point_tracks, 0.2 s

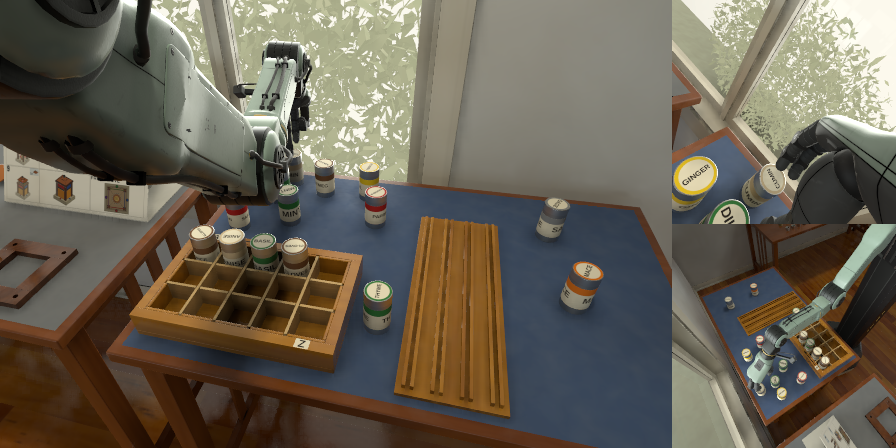R -111 -196 1050, 3 80 60, -2 -60 80, 57, tips 19 18 149, 31 94 150, 8 95 150, -14 48 80. Base. Camera 622, -3 -79 -61
0: (284.3, 94.2, 0.977)
1: (288.3, 149.9, 1.019)
2: (290.3, 135.4, 1.080)
3: (0.019, 0.018, 0.149)
4: (0.031, 0.094, 0.150)
5: (0.008, 0.095, 0.150)
6: (-0.014, 0.048, 0.080)
base: (0.000, 0.000, 0.000)

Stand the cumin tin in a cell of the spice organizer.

0: (284.6, 91.9, 1.000)
1: (289.0, 146.4, 1.043)
2: (290.0, 132.2, 1.104)
5: (0.008, 0.094, 0.150)
6: (-0.014, 0.048, 0.079)
